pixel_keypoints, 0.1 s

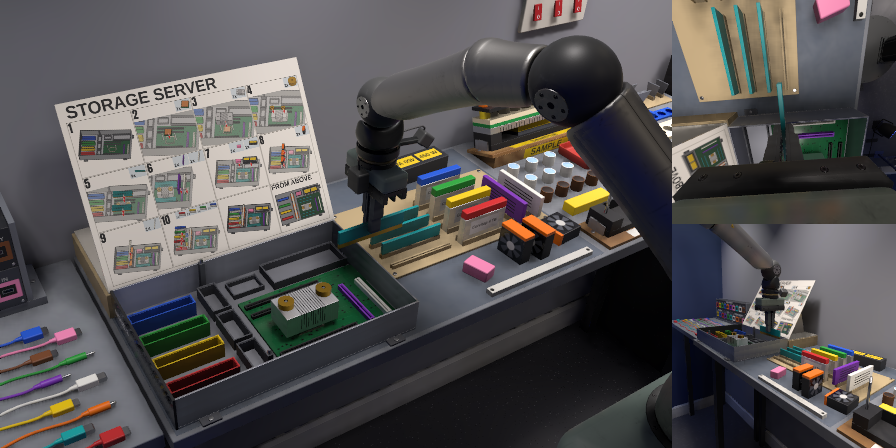R 60 -2 1255, -4 82 57, 54 50 -68, 5. Camera 825, 4 -82 -57

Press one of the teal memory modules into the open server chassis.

R512414483504502483511511485
